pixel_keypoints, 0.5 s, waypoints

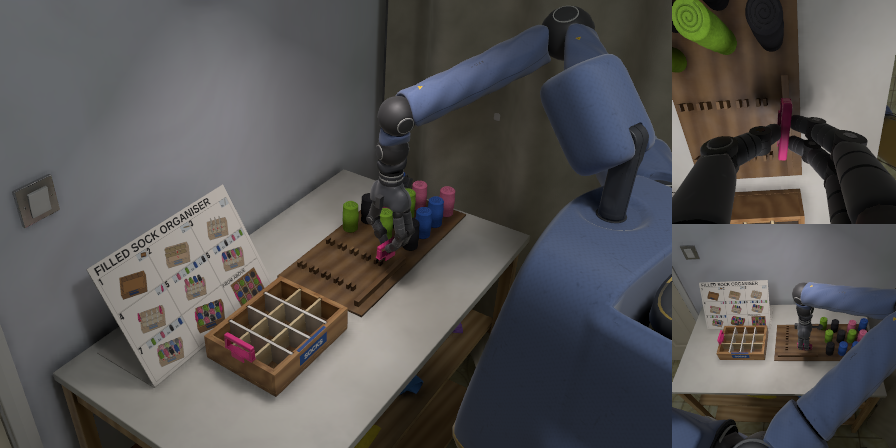R 134 43 1830, 0 83 56, 73 38 -57, 6, tips 0 -14 176, 15 15 177, -15 14 178. Base. Camera 1960, 0 -83 -56

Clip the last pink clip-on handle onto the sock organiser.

R536466478533523479536529479t500520491i500485494m500484493 B500500500
